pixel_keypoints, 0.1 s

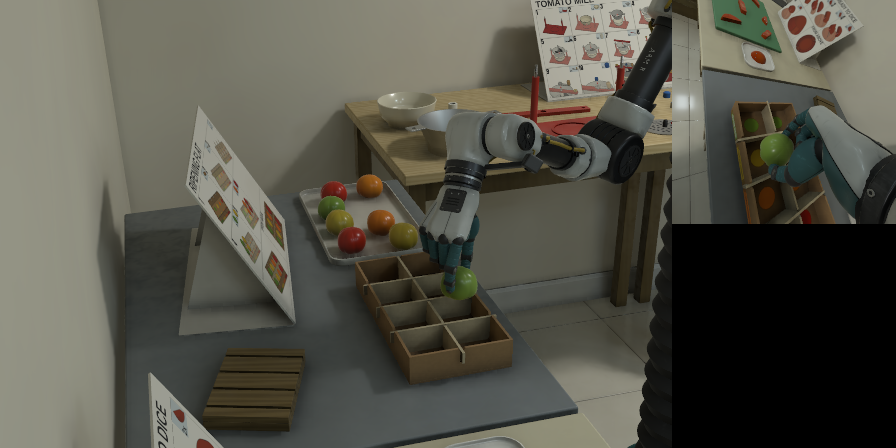R 190 81 1354, 5 91 41, -47 39 -79, 32, tips 15 14 124, 15 77 125, 6 45 63, -10 43 56, -22 42 51. Base. Camera 749, -5 -91 -42

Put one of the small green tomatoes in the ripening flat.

R633490465637590462627606471t501513499i501488498m500500500r500499500l501499500 B500500500
